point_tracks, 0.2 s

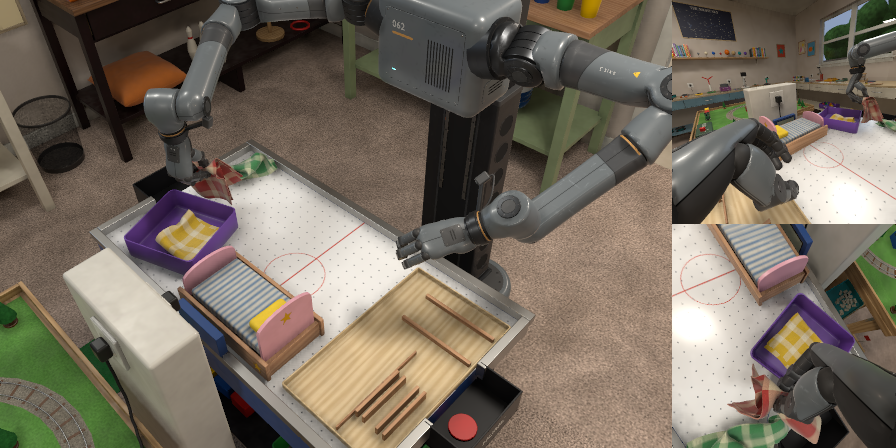R -317 -128 1488, 33 9 94, -29 96 0, 0, tips 15 36 124, 24 51 125, 6 53 125, -13 48 121. L 153 46 1238, -38 30 87, 87 -19 45, 25, tips 17 -26 123, 25 -67 124, 6 -67 124, -14 -67 121. Base. Camera 1070, -4 -72 -69
0: (175.1, 160.4, 1.375)
1: (204.7, 165.8, 1.488)
2: (202.3, 173.8, 1.488)
3: (0.015, 0.036, 0.124)
4: (0.024, 0.051, 0.125)
5: (0.006, 0.053, 0.125)
6: (-0.013, 0.048, 0.121)
10: (443.2, 228.0, 1.133)
11: (420.5, 243.4, 1.248)
12: (402.2, 248.1, 1.228)
13: (0.017, -0.026, 0.123)
14: (0.025, -0.067, 0.124)
15: (0.006, -0.067, 0.124)
16: (-0.014, -0.067, 0.121)
base: (0.000, 0.000, 0.000)

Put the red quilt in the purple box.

0: (173.9, 166.8, 1.378)
1: (203.3, 172.9, 1.491)
2: (200.9, 180.8, 1.491)
3: (0.020, 0.067, 0.111)
4: (0.023, 0.034, 0.117)
5: (0.006, 0.043, 0.120)
6: (-0.013, 0.047, 0.121)
10: (443.2, 228.0, 1.133)
11: (420.6, 243.4, 1.249)
12: (402.1, 248.1, 1.228)
16: (-0.015, -0.068, 0.121)
